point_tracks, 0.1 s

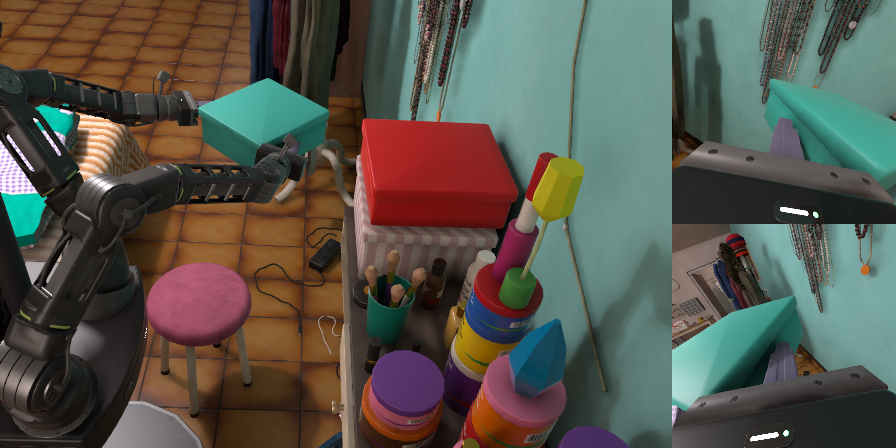R -102 -191 1531, 21 -41 89, 94 34 -6, 0. L -281 -308 1645, 91 -8 42, 38 58 -72, 0. Camera 1982, 8 -75 -65
0: (279.9, 161.2, 1.425)
1: (289.9, 144.2, 1.532)
2: (297.5, 146.9, 1.531)
10: (183.4, 107.0, 1.595)
11: (230.0, 108.5, 1.637)
12: (228.1, 105.2, 1.652)

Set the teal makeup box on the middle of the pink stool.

0: (269.9, 171.8, 1.467)
1: (276.1, 153.7, 1.575)
2: (283.7, 155.9, 1.575)
10: (176.6, 123.6, 1.617)
11: (222.5, 123.6, 1.662)
12: (220.4, 120.2, 1.676)
